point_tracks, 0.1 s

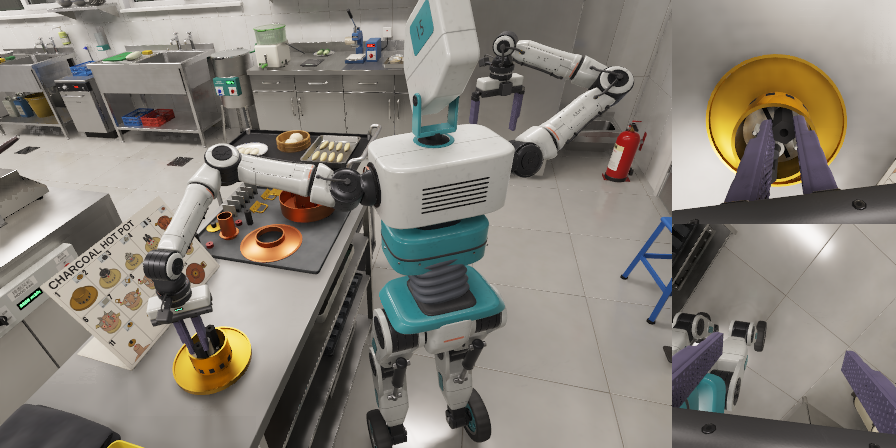R 508 -307 1301, 8 82 57, 97 -19 13, 128. L -334 296 973, 8 82 57, -96 22 -17, 22. Base. Camera 859, -8 -82 -57
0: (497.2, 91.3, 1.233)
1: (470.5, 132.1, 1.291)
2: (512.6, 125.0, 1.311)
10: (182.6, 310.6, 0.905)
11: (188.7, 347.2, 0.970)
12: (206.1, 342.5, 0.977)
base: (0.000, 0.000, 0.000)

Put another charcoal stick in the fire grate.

0: (497.1, 91.3, 1.233)
1: (470.4, 132.1, 1.291)
2: (512.5, 125.0, 1.311)
10: (182.9, 311.2, 0.906)
11: (186.8, 348.3, 0.970)
12: (208.4, 342.5, 0.979)
